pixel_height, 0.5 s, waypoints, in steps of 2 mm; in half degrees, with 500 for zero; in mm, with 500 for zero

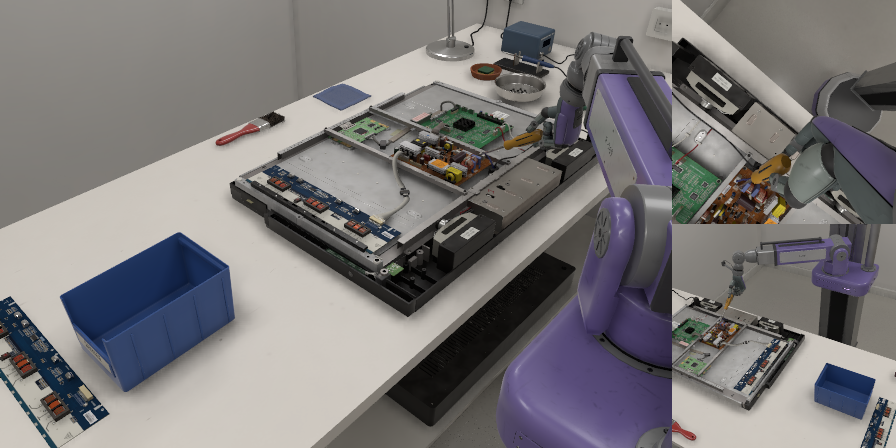R 407 620 1136, -57 59 58, 42 81 -41, 2, tips 16 31 121, 16 64 122, 7 32 70, -8 29 65, -17 31 57. Camera 1596, -1 59 80, 100 2 0

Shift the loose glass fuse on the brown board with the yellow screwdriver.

R534137487500500500498t503531485i506465485m500500500r500500498l501500501
